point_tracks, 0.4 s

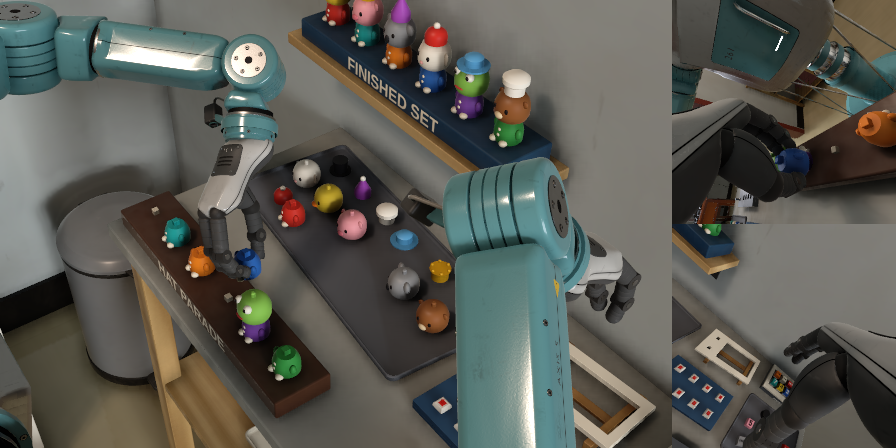R 189 92 773, 0 75 66, 82 -38 43, 96, tips 15 -12 123, 21 106 124, 4 106 125. L -105 41 1065, 26 88 39, 46 -47 75, 26, tips 15 -26 124, 24 -68 125, 7 -66 125. Base. Camera 832, 0 -75 -66
0: (581.7, 226.0, 0.693)
1: (506.4, 361.4, 0.748)
2: (603.7, 302.5, 0.798)
3: (0.015, -0.012, 0.123)
4: (0.021, 0.106, 0.124)
5: (0.004, 0.106, 0.125)
10: (213.3, 165.1, 1.018)
11: (256.0, 247.9, 1.082)
12: (235.0, 267.6, 1.048)
13: (0.015, -0.026, 0.124)
14: (0.024, -0.068, 0.125)
15: (0.007, -0.066, 0.125)
base: (0.000, 0.000, 0.000)

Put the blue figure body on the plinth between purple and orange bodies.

0: (581.4, 226.0, 0.693)
1: (506.2, 361.4, 0.748)
2: (603.6, 302.5, 0.798)
10: (192.0, 174.4, 1.029)
11: (229.9, 260.5, 1.087)
12: (214.3, 273.2, 1.064)
13: (0.017, -0.039, 0.121)
14: (0.023, -0.061, 0.123)
15: (0.007, -0.060, 0.123)
